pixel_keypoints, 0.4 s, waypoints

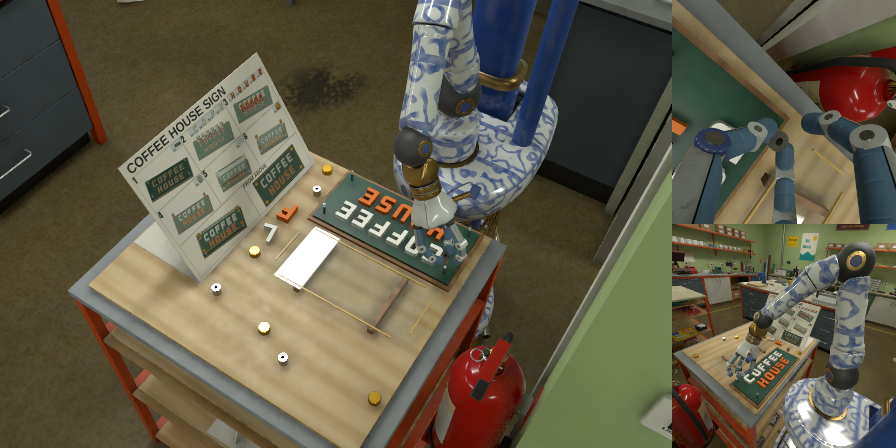R 228 64 1380, 33 83 45, -36 55 -76, 23, tips 0 -16 147, 23 13 146, -14 9 148. Base. Camera 1209, 1 -62 -79

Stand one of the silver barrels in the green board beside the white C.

R595473498613541494609553502t500507497i500500500m507489495 B500501500
